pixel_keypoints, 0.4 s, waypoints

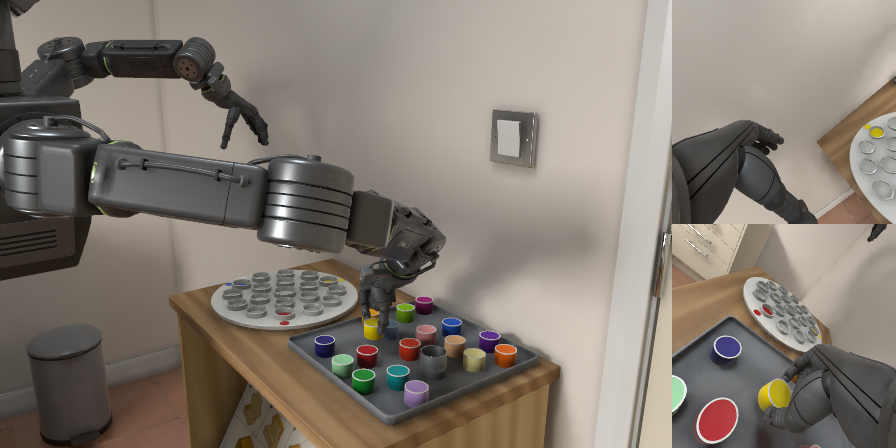R 65 168 1005, 1 96 27, -43 -24 87, 17, tips 13 18 104, 14 60 105, 5 37 58, -8 33 52, -17 33 47. L -199 -177 1299, 1 96 27, -82 16 -55, 81, tips 13 10 103, 18 -89 104, 3 -90 105, -11 -90 102, -24 -88 86. Base. Camera 481, -1 -96 -27

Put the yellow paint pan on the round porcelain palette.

R518501590520598594515591580t501512498i501489497m500500496r500500497l500500497 L406294500 B500500500
